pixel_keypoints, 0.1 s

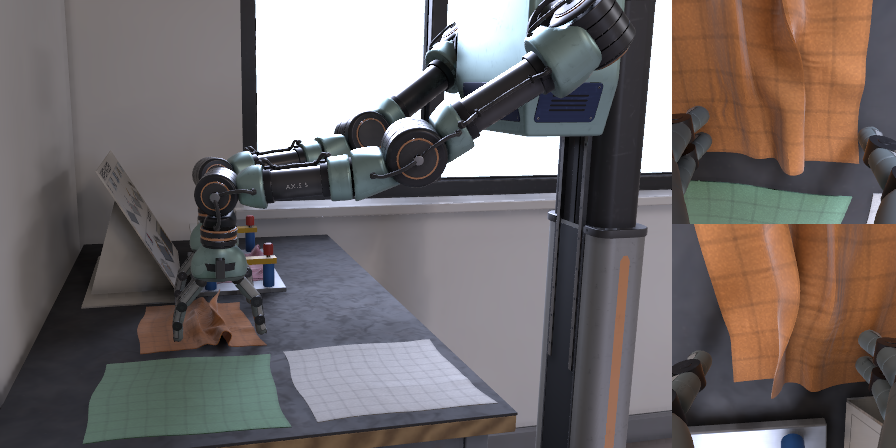R -232 141 1354, -1 99 13, -98 2 -22, 119, tips 0 -69 146, 12 67 147, -12 68 147. L -196 175 1184, -3 97 25, 98 -2 22, 121, tips 0 70 145, 12 -67 147, -12 -68 146. Base. Camera 426, 1 -98 -19

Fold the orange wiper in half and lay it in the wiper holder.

R379515500417605500341609499t500500500i500501500m500501500 L383551499427649501340656500t500499500i500500500m500500500 B500500500
